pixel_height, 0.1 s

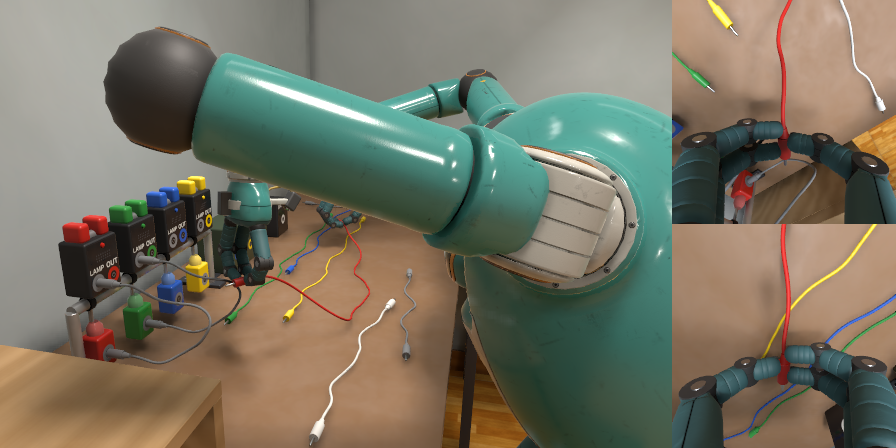R 12 367 1209, -7 99 12, -90 -1 -43, 3, tips 0 -11 129, 12 9 129, -12 9 130. L -127 296 693, -5 99 -13, 56 -8 -82, 3, tips 0 11 129, 12 -9 129, -12 -9 131. Base. Camera 414, 0 29 96, 100 0 0

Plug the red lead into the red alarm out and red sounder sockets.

R330228051499481499497t500515490i500490494m500486492 L231279128498519499497t500486491i500511494m500514492 B500500500
